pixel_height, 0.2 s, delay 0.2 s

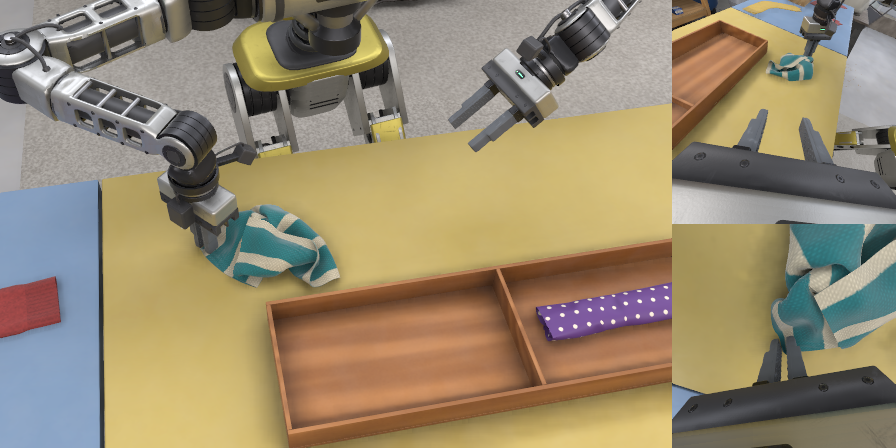R -192 959 787, 0 100 0, 79 0 -62, 9. L 195 833 893, -75 55 -37, -44 0 90, 45. Base. Camera 973, 0 76 65, 100 0 0

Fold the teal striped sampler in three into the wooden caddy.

R207242012500500500501 L467130140
